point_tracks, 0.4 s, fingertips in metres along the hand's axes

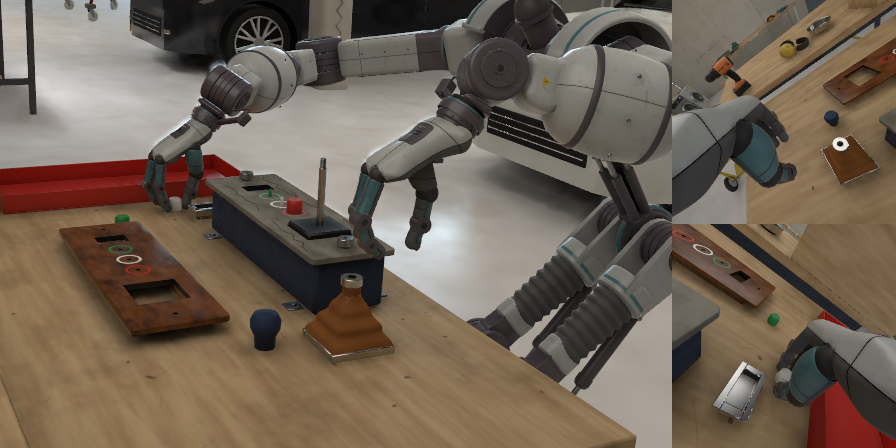R -331 -47 1965, -6 95 31, -88 9 -47, 19, tips 22 36 153, 31 76 155, 6 75 154. L 76 19 1270, -6 95 30, 88 -9 46, 43, tips 22 -27 153, 30 -90 154, 6 -90 155. Base. Camera 606, 6 -95 -31
0: (174.6, 143.4, 1.928)
1: (183.1, 199.5, 1.974)
2: (164.7, 201.0, 1.956)
3 thumb: (0.022, 0.036, 0.153)
4 index: (0.031, 0.076, 0.155)
5 middle: (0.006, 0.075, 0.154)
10: (399.8, 149.6, 1.234)
11: (412.0, 235.3, 1.285)
12: (371.8, 239.8, 1.256)
13 thumb: (0.022, -0.027, 0.153)
14 index: (0.030, -0.090, 0.154)
15 middle: (0.006, -0.090, 0.155)
base: (0.000, 0.000, 0.000)

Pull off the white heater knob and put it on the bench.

0: (175.4, 130.1, 1.918)
1: (188.2, 186.4, 1.969)
2: (160.9, 188.6, 1.942)
3 thumb: (0.022, 0.027, 0.153)
4 index: (0.030, 0.089, 0.154)
5 middle: (0.006, 0.088, 0.154)
10: (399.7, 149.6, 1.234)
11: (411.8, 235.3, 1.285)
12: (371.7, 239.9, 1.256)
